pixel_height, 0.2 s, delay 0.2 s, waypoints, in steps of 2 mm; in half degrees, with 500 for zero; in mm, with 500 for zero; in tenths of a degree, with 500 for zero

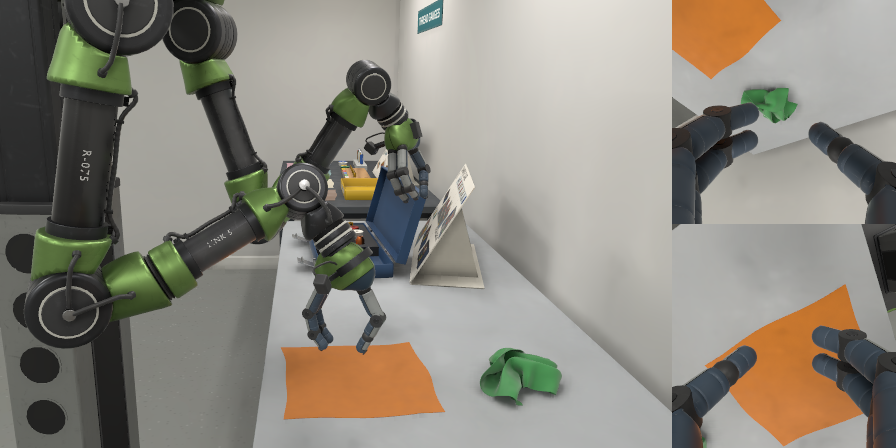R 14 390 837, 0 100 0, -94 0 35, 42, tips 0 -30 146, 12 29 147, -12 29 147. L 161 223 1163, 26 93 -26, 60 6 80, 37, tips 0 28 144, 12 -27 146, -12 -27 146. Base. Camera 1351, 0 24 97, 100 -1 0

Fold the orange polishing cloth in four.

R334346473500492500501t500501500i500500500m500500501 L398209547507513504504t500503501i500498501m500498501 B500500500
